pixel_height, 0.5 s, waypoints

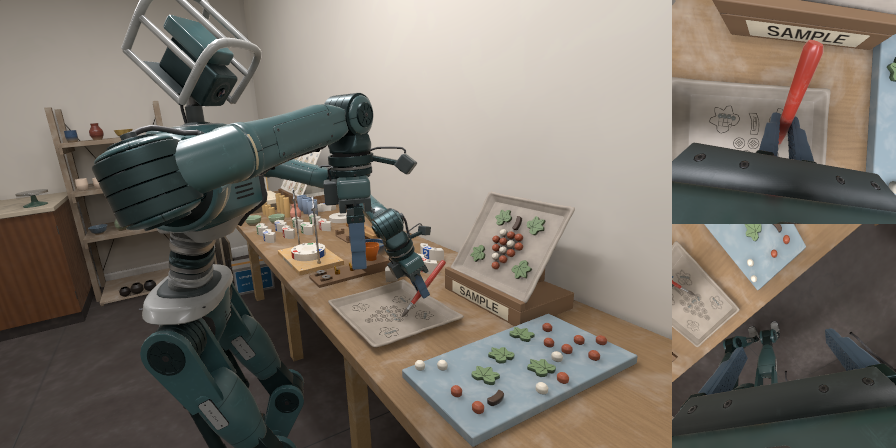R 17 216 612, 0 100 0, 0 0 -100, 110. L 184 457 927, 40 91 11, 27 0 -96, 13. Base. Camera 528, -2 27 96, 100 8 0

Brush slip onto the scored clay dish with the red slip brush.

R356247312 L424288067500500500487 B500500500
